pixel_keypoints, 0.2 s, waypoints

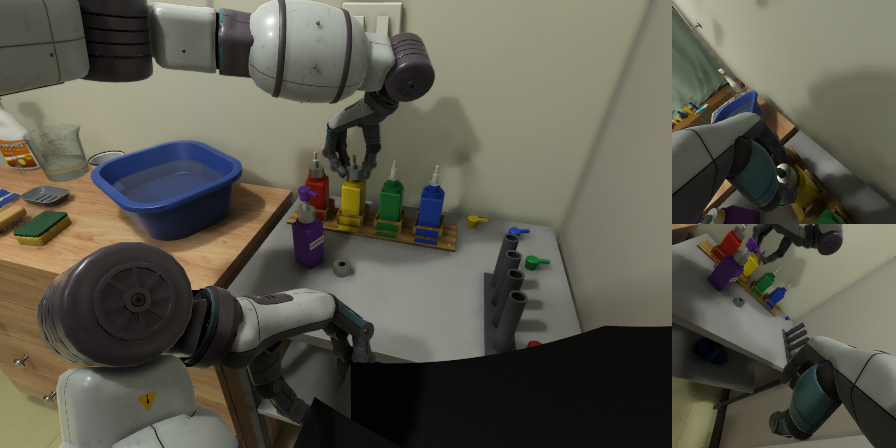R -11 186 429, 36 85 38, 68 -52 52, 50, tips 22 23 154, 30 93 155, 6 93 154. L 38 -123 824, 3 82 57, 84 29 -46, 27, tips 21 -30 154, 30 -78 155, 6 -76 155. Base. Camera 1306, -2 -82 -57

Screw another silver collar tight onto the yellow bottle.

R445622500466780497511708502t500500500i500499500m500500500 L516334500521419498512411500t500494499i500502499m500501499 B500500500
